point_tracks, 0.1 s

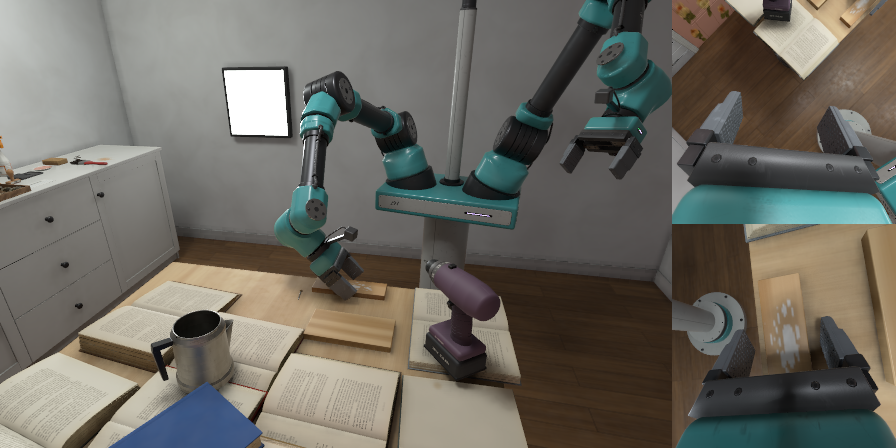R 38 138 948, 70 70 13, -23 39 -89, 82. L 515 -116 797, -55 84 -2, -38 -23 90, 94. Camera 572, -2 -91 -40
0: (315.1, 246.0, 0.932)
1: (354.7, 270.1, 0.993)
2: (346.3, 292.5, 0.902)
10: (622.3, 116.0, 0.800)
11: (565.1, 162.9, 0.849)
12: (619.7, 168.3, 0.746)

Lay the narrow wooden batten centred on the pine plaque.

0: (315.1, 245.9, 0.932)
1: (353.2, 274.0, 0.976)
2: (347.9, 287.8, 0.920)
